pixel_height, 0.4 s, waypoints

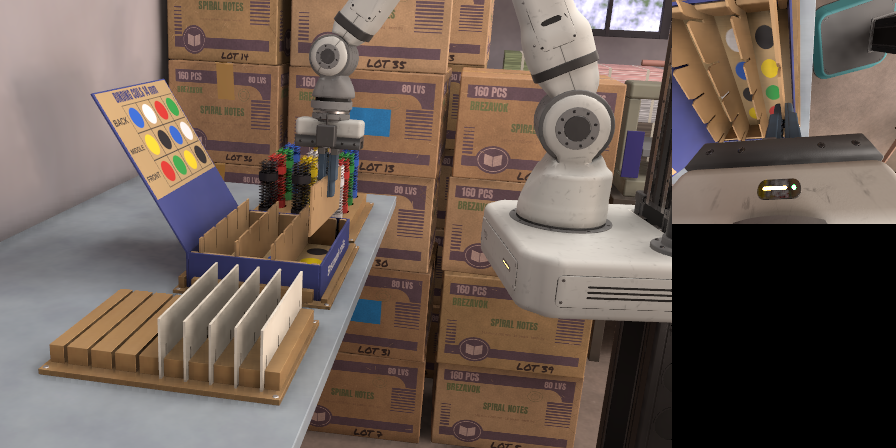R -3 298 1235, -1 100 -7, 99 0 -17, 2. Base. Camera 447, 1 28 96, 100 -4 0

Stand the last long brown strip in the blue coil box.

R325197134502500500498 B500500500
